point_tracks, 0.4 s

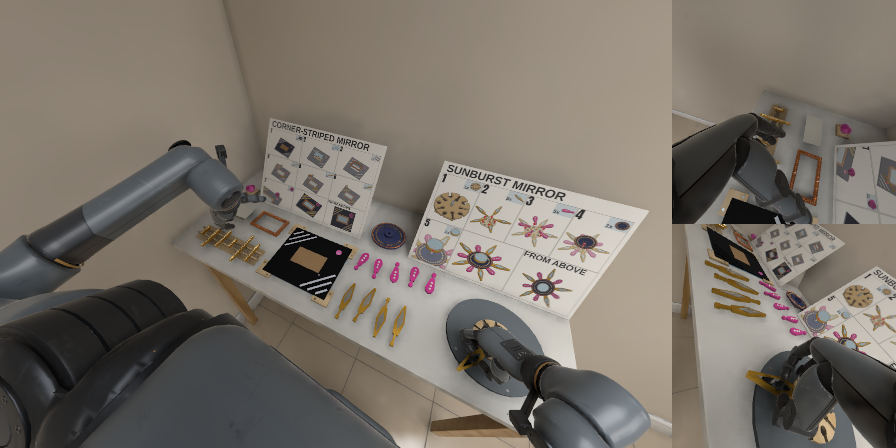R 316 298 526, 1 64 76, -22 -74 63, 8, tips 16 28 108, 25 61 109, 6 45 63, -14 42 56. L -255 -47 646, 32 1 95, 89 -35 -30, 96, tips 17 13 122, 29 -106 123, 6 -107 125, -18 -107 121. Base. Camera 612, 0 -67 -74
0: (503.4, 341.4, 0.434)
1: (478.5, 362.0, 0.517)
2: (471.0, 348.2, 0.535)
3: (0.016, 0.028, 0.108)
4: (0.025, 0.061, 0.109)
5: (0.006, 0.045, 0.063)
6: (-0.014, 0.042, 0.056)
10: (206.9, 202.2, 0.533)
11: (259.8, 198.3, 0.629)
12: (227.5, 213.7, 0.664)
13: (0.017, 0.013, 0.122)
14: (0.029, -0.106, 0.123)
15: (0.006, -0.107, 0.125)
16: (-0.018, -0.107, 0.121)
base: (0.000, 0.000, 0.000)

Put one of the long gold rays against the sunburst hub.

0: (500.9, 339.5, 0.436)
1: (475.6, 358.8, 0.521)
2: (470.3, 349.1, 0.534)
3: (0.018, 0.037, 0.104)
4: (0.024, 0.052, 0.105)
6: (-0.013, 0.043, 0.056)
14: (0.029, -0.106, 0.124)
